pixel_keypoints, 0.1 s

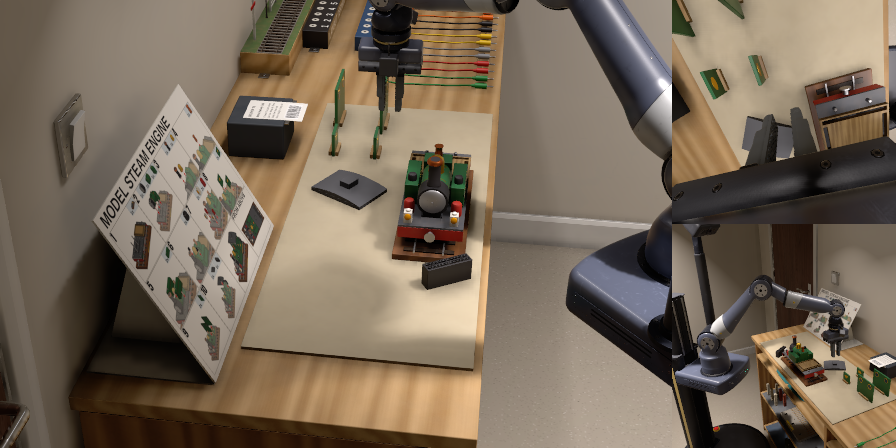R 99 -220 2038, 2 81 58, 99 7 -13, 18. Base. Camera 1904, 0 -84 -54

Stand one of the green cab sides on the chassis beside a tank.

R546238526534325523555327523 B500500500
